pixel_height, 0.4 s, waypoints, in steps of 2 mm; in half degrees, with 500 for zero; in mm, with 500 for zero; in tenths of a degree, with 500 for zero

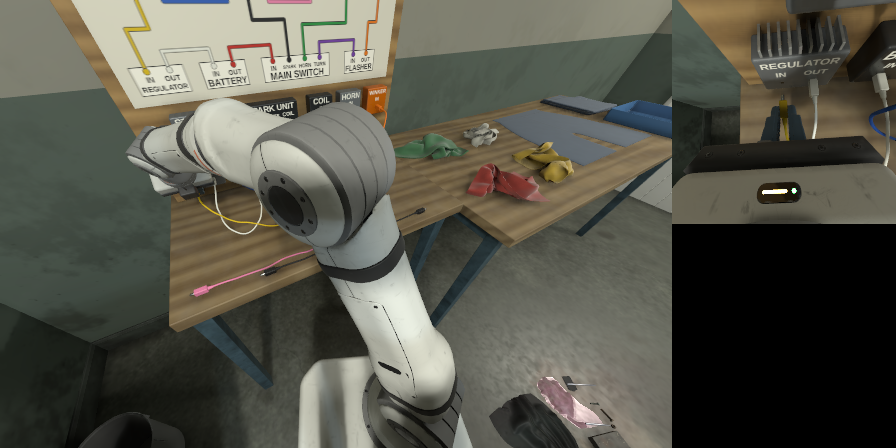R -377 359 494, -30 77 56, 89 0 46, 11. Base. Camera 1255, 0 70 71, 100 0 0

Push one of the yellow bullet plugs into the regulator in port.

R195187449500500500489 B500500500
